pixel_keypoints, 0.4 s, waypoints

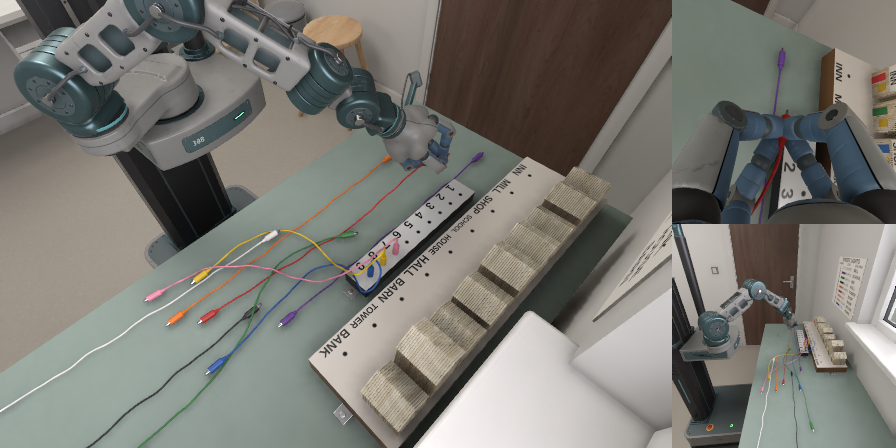R 210 -143 803, 69 21 70, 28 81 -52, 6, tips 0 -10 152, 8 0 152, 0 15 155, -17 0 156. Camera 1404, -5 -60 -80

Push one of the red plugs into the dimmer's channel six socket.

R575362442585405472592413476t500511493i480500486m500474482r529500481
